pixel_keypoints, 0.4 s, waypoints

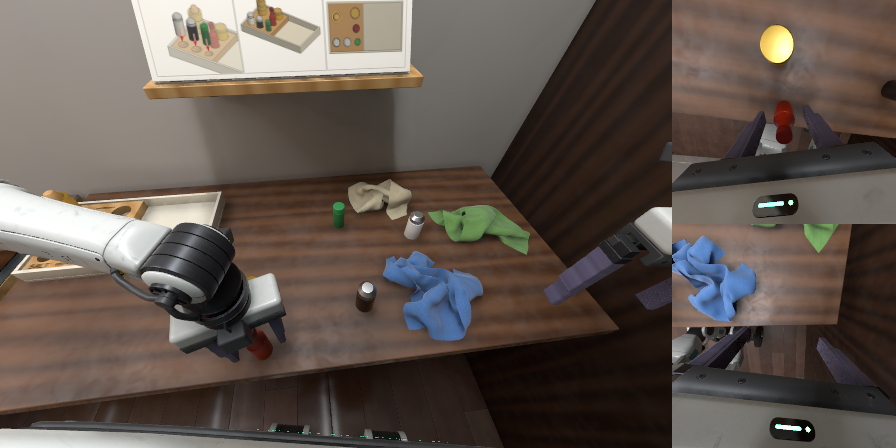R 401 109 365, 1 66 75, 100 3 -4, 128. L -137 209 425, 0 66 75, 92 -29 25, 70. Base. Head 3 49. Camera 1304, 0 -66 -75

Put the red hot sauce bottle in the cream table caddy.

R849538500 L401639499435668488407685511 B500500500 E500499
